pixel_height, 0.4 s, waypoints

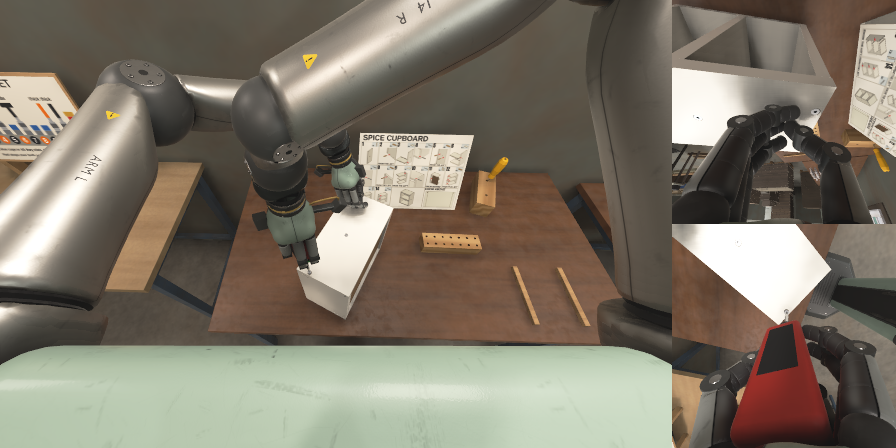R -79 448 233, -2 100 0, 32 1 -95, 36, tips 0 -22 143, 23 27 145, 0 32 147, -23 -15 136. L 65 571 444, 34 93 -16, 43 -1 90, 0, tips 0 8 144, 23 8 139, 0 -6 147, -23 -2 145. Base. Head 0 57. Camera 849, 0 84 54, 100 0 0

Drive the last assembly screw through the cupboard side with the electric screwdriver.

R300248384499504499485t500535481i500477493m500471492r500499500 L356202271498500500500t500497499i500490507m500504498r500500500 B500500500
